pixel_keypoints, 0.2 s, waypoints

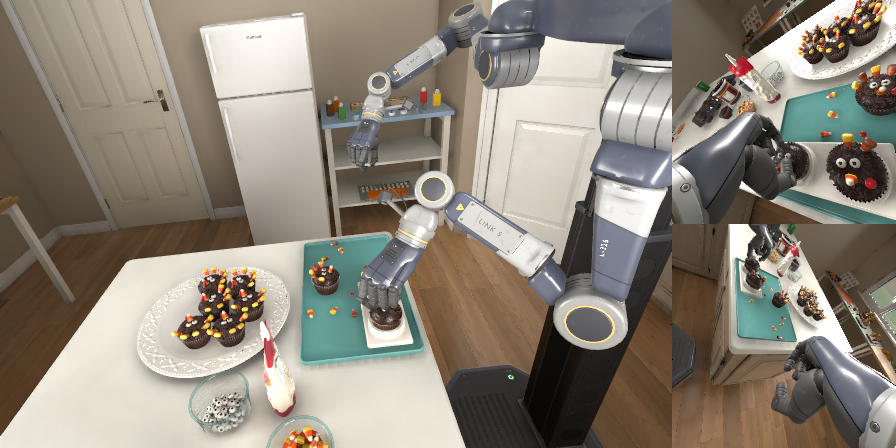R 96 -161 1076, 9 85 52, -53 48 -70, 9, tips 18 30 107, 18 64 108, 6 43 74, -10 41 66, -22 39 60. L 91 153 711, 8 86 51, 81 -35 47, 9, tips 18 -30 106, 18 -64 108, 6 -43 74, -10 -40 66, -22 -39 60. Base. Camera 575, -10 -85 -52

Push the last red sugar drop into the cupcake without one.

R530357500535413503528421497t500499500i500500501m500500500r500500500l500500500 L544531490552601493538614488t500508501i498492499m500500500r500500500l500500500 B500500500
